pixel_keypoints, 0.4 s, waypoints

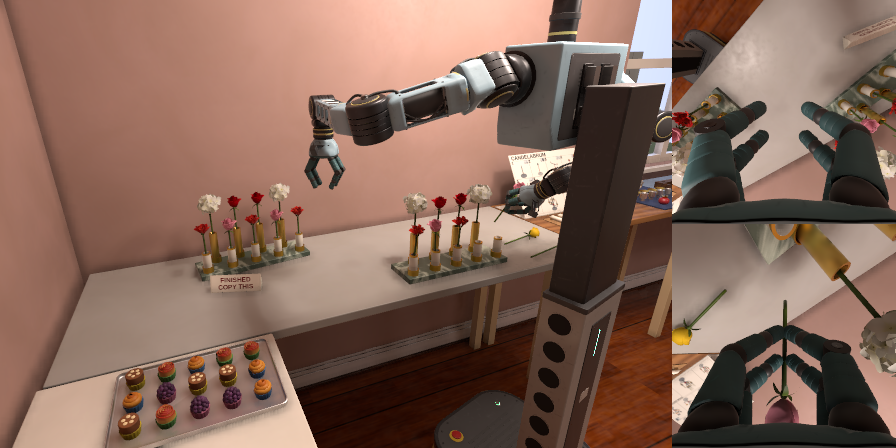R 618 -62 1410, -35 33 88, -89 -41 -21, 0, tips 19 -6 131, 19 7 131, -19 9 131, -19 -9 131. L -32 -124 1199, 3 94 35, -95 -9 31, 35, tips 18 25 131, 19 -26 131, -19 -26 131, -19 26 131. Base. Camera 1442, -3 -94 -35

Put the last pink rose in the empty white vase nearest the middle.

R688453413667477422662477421t500502498i500496498m500495498r500505498 L487378500479437501498438499t500501500i500500500m500500500r500500500 B500500500
